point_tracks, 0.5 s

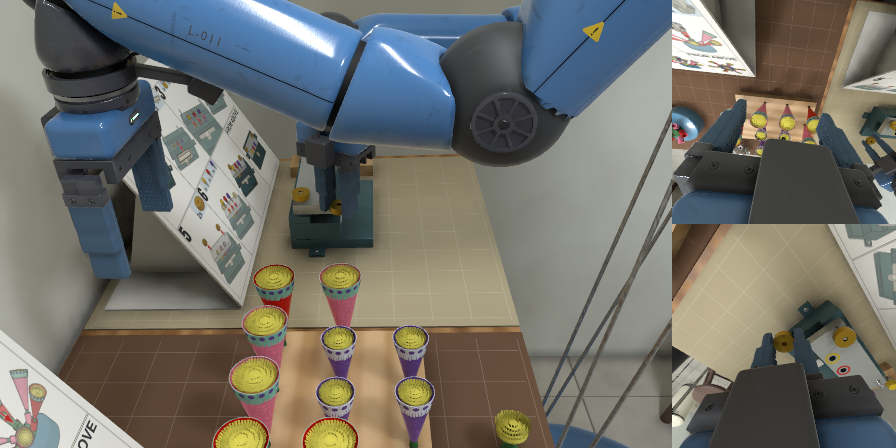R 4 -29 884, 5 84 54, -83 -27 49, 26. L -180 4 565, 5 84 55, 12 -55 83, 94. Base. Camera 1343, -5 -84 -55
0: (333.3, 122.8, 0.819)
1: (351.6, 206.4, 0.873)
2: (324.2, 198.0, 0.896)
10: (99.2, 101.6, 0.499)
11: (156.6, 195.2, 0.612)
12: (107.0, 266.7, 0.518)
base: (0.000, 0.000, 0.000)

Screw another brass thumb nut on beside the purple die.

0: (312.1, 79.3, 0.897)
1: (324.1, 153.8, 0.965)
2: (311.5, 156.3, 0.960)
10: (99.3, 101.6, 0.499)
11: (156.6, 195.2, 0.612)
12: (107.0, 266.7, 0.518)
